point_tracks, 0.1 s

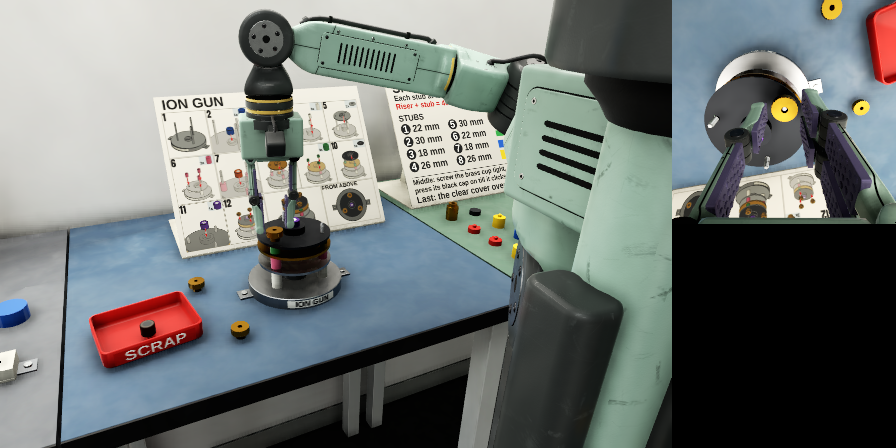R -91 -12 720, -1 92 40, -98 7 -18, 30. Base. Camera 418, 1 -92 -40
0: (269.9, 134.3, 0.673)
1: (290.4, 213.8, 0.725)
2: (256.1, 216.0, 0.716)
base: (0.000, 0.000, 0.000)

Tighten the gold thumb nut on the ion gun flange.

0: (269.2, 134.3, 0.673)
1: (287.4, 210.7, 0.736)
2: (258.4, 219.0, 0.706)
